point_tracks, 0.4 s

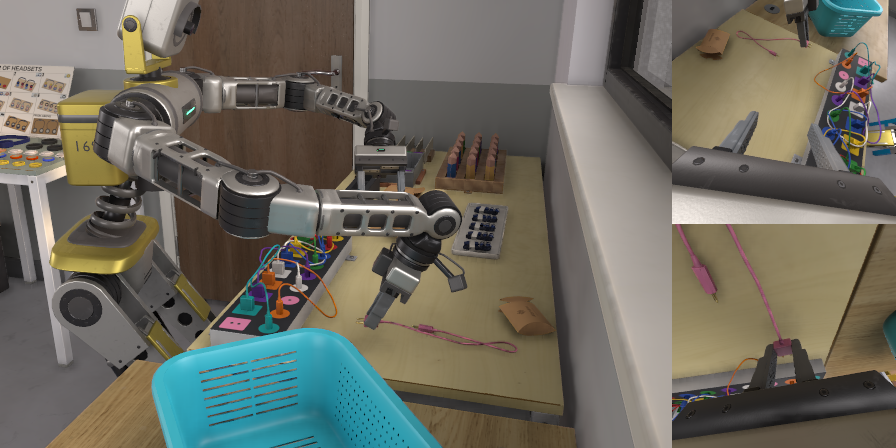R 63 154 1092, -45 81 38, -17 34 -92, 22. L 96 -53 1379, 0 89 -46, -100 -1 0, 70. Base. Camera 1320, 0 -94 -34
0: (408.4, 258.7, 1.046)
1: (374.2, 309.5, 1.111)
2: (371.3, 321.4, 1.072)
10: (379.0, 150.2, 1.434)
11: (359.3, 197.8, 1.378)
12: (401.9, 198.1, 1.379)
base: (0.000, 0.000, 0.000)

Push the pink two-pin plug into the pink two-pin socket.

0: (404.7, 189.6, 1.028)
1: (385.0, 256.2, 1.076)
2: (387.7, 261.2, 1.058)
10: (378.9, 150.1, 1.434)
11: (359.2, 197.8, 1.378)
12: (401.8, 198.0, 1.379)
